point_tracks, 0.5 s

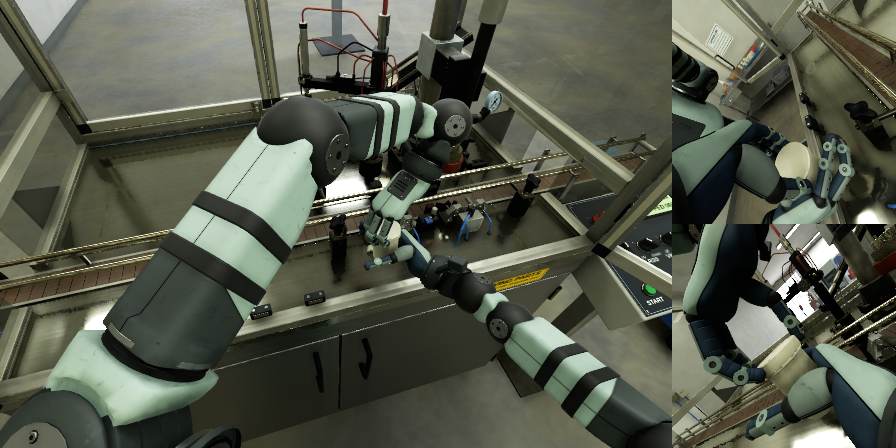R 58 37 624, -100 0 -5, -3 -74 67, 81, tips 13 -9 104, 18 87 105, 3 88 105, -10 88 102. L 87 9 599, 1 67 74, 75 -49 43, 46, tips 14 -8 104, 17 -67 106, 4 -67 105, -11 -60 102. Camera 624, 0 -67 -74
0: (430.3, 243.2, 0.630)
1: (369.0, 265.6, 0.591)
2: (364.0, 223.0, 0.658)
3: (0.013, -0.009, 0.104)
4: (0.018, 0.087, 0.105)
5: (0.003, 0.088, 0.105)
6: (-0.010, 0.088, 0.102)
10: (391.5, 175.4, 0.510)
11: (396.6, 218.8, 0.613)
12: (370.7, 237.5, 0.585)
13: (0.014, -0.008, 0.104)
14: (0.017, -0.067, 0.106)
15: (0.004, -0.067, 0.105)
16: (-0.011, -0.060, 0.102)

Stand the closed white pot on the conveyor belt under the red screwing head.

0: (432.1, 243.1, 0.631)
1: (371.0, 265.5, 0.592)
2: (365.9, 223.0, 0.659)
4: (0.017, 0.087, 0.105)
5: (0.003, 0.087, 0.105)
10: (391.4, 175.0, 0.510)
11: (388.8, 218.0, 0.614)
12: (378.8, 237.6, 0.583)
13: (0.016, -0.053, 0.088)
14: (0.016, -0.040, 0.099)
15: (0.005, -0.051, 0.101)
16: (-0.011, -0.058, 0.102)
